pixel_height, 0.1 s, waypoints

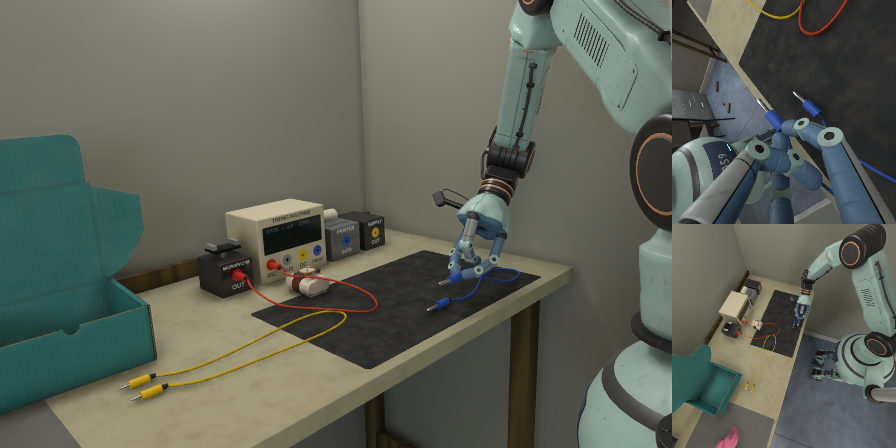R 203 324 903, -47 71 -52, 47 70 53, 14, tips 0 28 101, 10 0 145, -7 -2 144. Base. Camera 391, -1 24 97, 100 5 0

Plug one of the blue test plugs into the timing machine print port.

R448256090505525500487t500500499i491501497m511498494 B500499500
